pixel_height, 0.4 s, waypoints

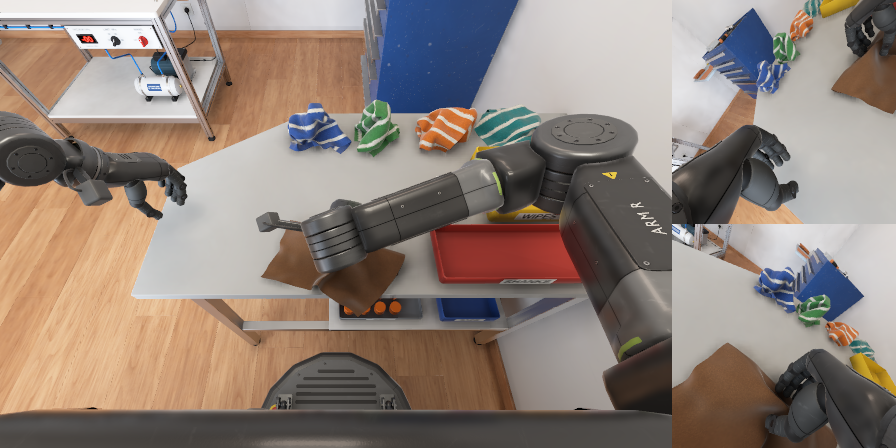R 8 520 290, 0 100 1, 23 -1 97, 30, tips 15 12 124, 21 56 124, 4 57 126, -13 56 121, -27 54 109. L -318 457 326, -5 100 -7, -57 -9 -82, 29, tips 15 -25 125, 21 -69 125, 4 -69 126, -13 -69 122, -28 -72 109. Base. Head 0 55. Camera 554, 0 85 53, 100 0 0

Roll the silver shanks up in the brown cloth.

R339232047500500500473t500517499i499489500m501488498r500499500l500495500 L166205097500500500501t500500500i500501500m500500500r500500500l500501500 E500500
